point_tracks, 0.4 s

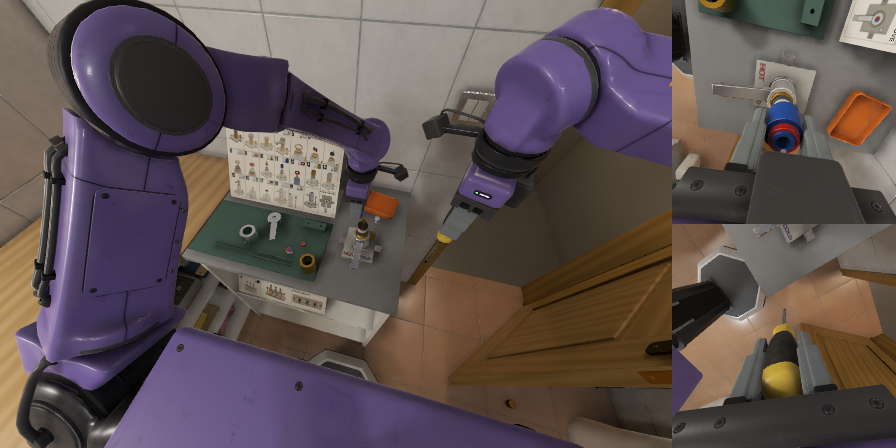R 194 -3 366, 0 58 81, 55 -68 49, 30. L 57 -41 605, 0 58 81, 25 -79 56, 37. Base. Head 14 54. Camera 653, 0 -58 -81
0: (496.8, 161.9, 0.269)
1: (449.2, 231.7, 0.354)
2: (458.2, 211.1, 0.378)
10: (360.3, 174.2, 0.507)
11: (358.3, 200.0, 0.621)
12: (354.0, 216.0, 0.589)
base: (0.000, 0.000, 0.000)
head: (0.248, 0.951)

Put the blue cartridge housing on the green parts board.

0: (496.0, 161.3, 0.268)
1: (449.6, 229.2, 0.356)
2: (456.9, 212.6, 0.375)
10: (308.7, 180.1, 0.552)
11: (315.2, 204.1, 0.664)
12: (309.8, 217.4, 0.635)
head: (0.246, 0.950)
